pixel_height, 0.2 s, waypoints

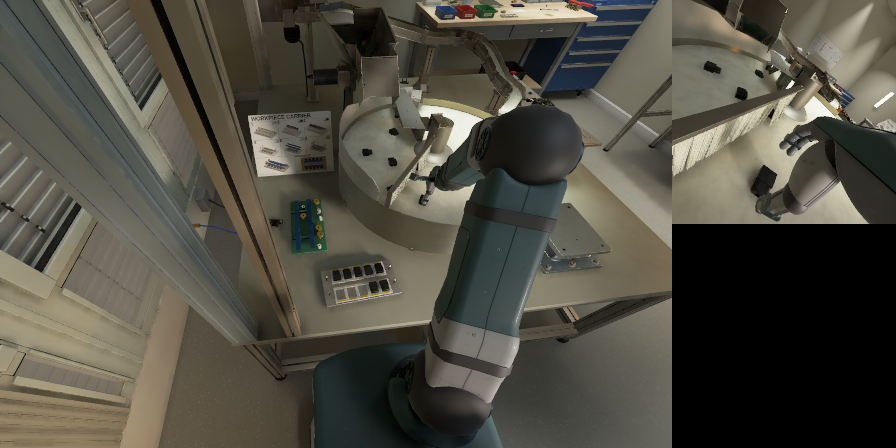R 304 640 641, -8 99 14, 42 -9 90, 70, tips 15 4 124, 24 89 125, 6 89 125. Base. Camera 919, 0 79 62, 100 0 0

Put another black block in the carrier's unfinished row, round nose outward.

R426191279499500500500t500500500i500500500m500500500 B500500500
